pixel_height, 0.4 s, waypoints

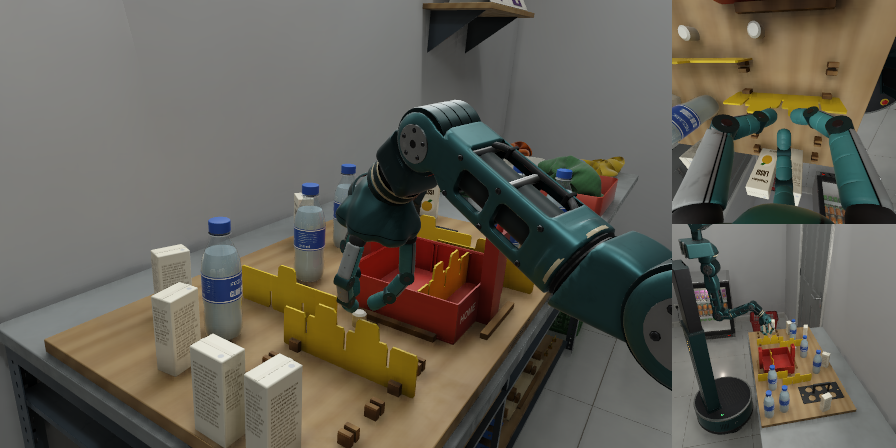R 41 298 592, -14 98 10, 41 16 -90, 20, tips 0 -18 152, 16 9 152, -16 9 152. Base. Camera 434, 1 32 95, 100 -3 0

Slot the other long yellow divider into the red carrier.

R357336077499500500508t500496500i504502500m497502500
